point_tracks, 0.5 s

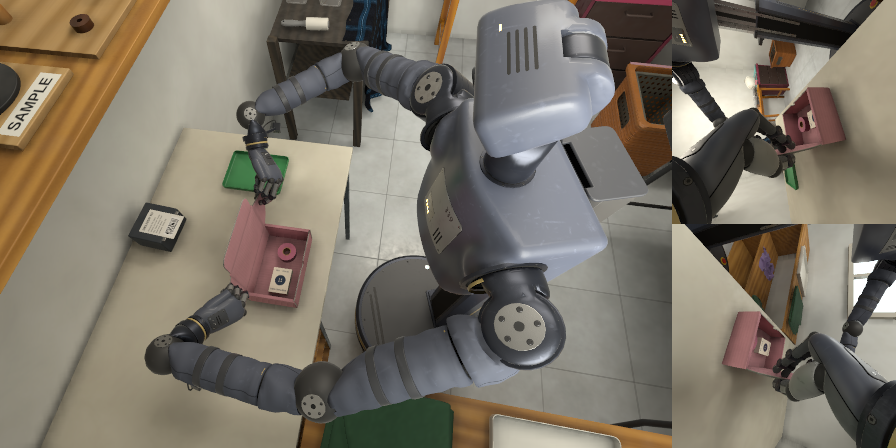R -206 -71 1002, -39 81 44, 79 54 -29, 5, tips 15 33 125, 24 52 126, 6 53 127, -10 40 66, -22 39 60. L -255 181 884, -18 -26 95, -95 29 -10, 5, tips 15 -33 125, 24 -52 126, 6 -55 126, -10 -40 66, -22 -39 60. Base. Camera 1031, -4 -43 -90
0: (274.3, 159.2, 0.949)
1: (257.7, 195.1, 1.005)
2: (264.3, 199.7, 0.998)
3: (0.015, 0.033, 0.125)
4: (0.024, 0.052, 0.126)
5: (0.006, 0.053, 0.127)
6: (-0.010, 0.040, 0.066)
7: (-0.022, 0.039, 0.060)
10: (226.0, 321.9, 0.770)
11: (226.5, 298.0, 0.883)
12: (236.5, 294.8, 0.885)
13: (0.015, -0.033, 0.125)
14: (0.024, -0.052, 0.126)
15: (0.006, -0.055, 0.126)
16: (-0.010, -0.040, 0.066)
17: (-0.022, -0.039, 0.060)
base: (0.000, 0.000, 0.000)

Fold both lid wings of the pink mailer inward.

0: (288.2, 169.5, 0.934)
1: (265.6, 197.9, 1.001)
2: (268.7, 203.3, 0.993)
3: (0.016, 0.046, 0.121)
4: (0.022, 0.048, 0.124)
5: (0.006, 0.045, 0.122)
6: (-0.010, 0.040, 0.061)
7: (-0.021, 0.039, 0.057)
10: (248.8, 313.5, 0.777)
11: (236.4, 297.5, 0.883)
12: (243.3, 292.3, 0.888)
13: (0.017, -0.047, 0.120)
14: (0.023, -0.045, 0.124)
15: (0.006, -0.049, 0.122)
16: (-0.010, -0.040, 0.063)
17: (-0.021, -0.039, 0.057)
